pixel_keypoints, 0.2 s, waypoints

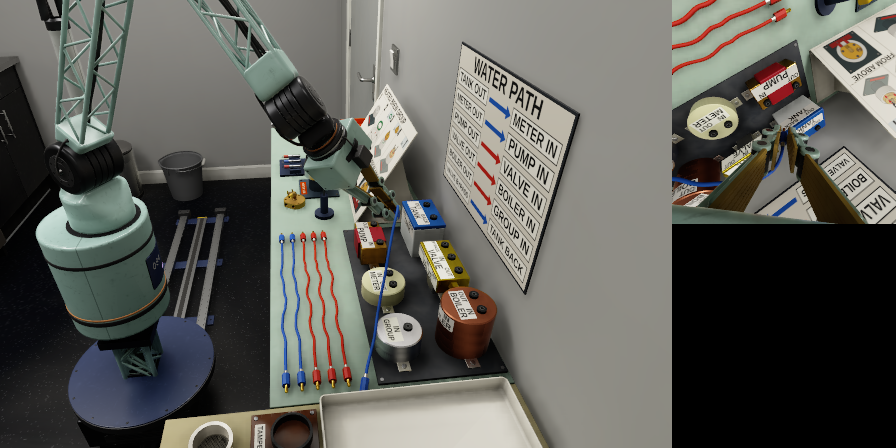R 120 -33 1042, 57 52 64, 34 -85 39, 13. Camera 701, 0 -84 -55

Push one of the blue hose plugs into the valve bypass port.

R535426490563481486564471484
